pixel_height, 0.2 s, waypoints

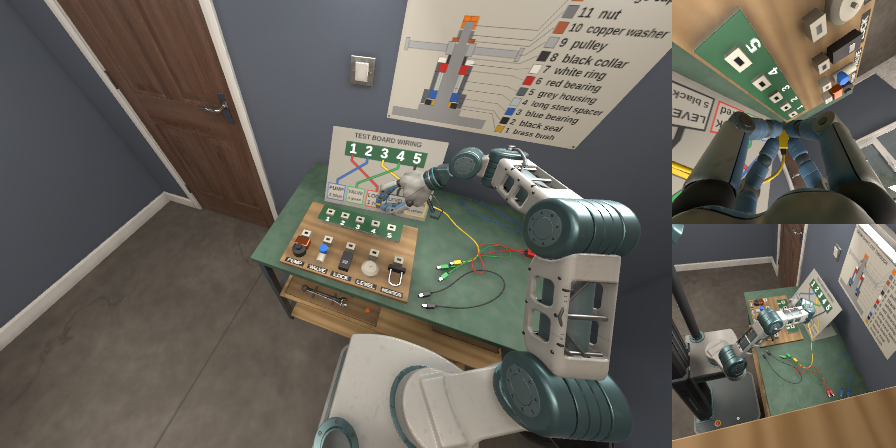R 161 541 511, -63 75 20, -76 -65 4, 16, tips 0 -16 155, 15 0 155, 0 19 157, -21 0 157. Base. Head 20 52. Camera 707, 0 79 62, 100 0 0

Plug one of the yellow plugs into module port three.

R375203153515481494485t500500500i500500500m500494498r506500497 B500500500
